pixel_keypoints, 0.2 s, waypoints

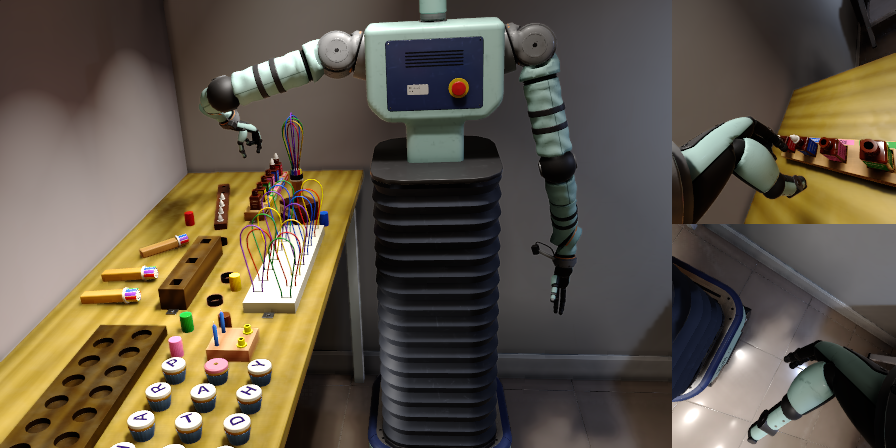R 624 230 2097, -27 90 -33, 38 41 83, 81, tips 13 -10 103, 18 89 104, 3 90 105. L -262 -222 2279, 9 91 41, -72 35 -61, 25, tips 12 -13 104, 13 -65 105, 5 -36 61. Base. Camera 1588, -6 -93 -37

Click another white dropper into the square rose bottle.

Rt500500500i500500500m500500500 L395345488393405486407398489t500501500i500500500m501500501 B500500500
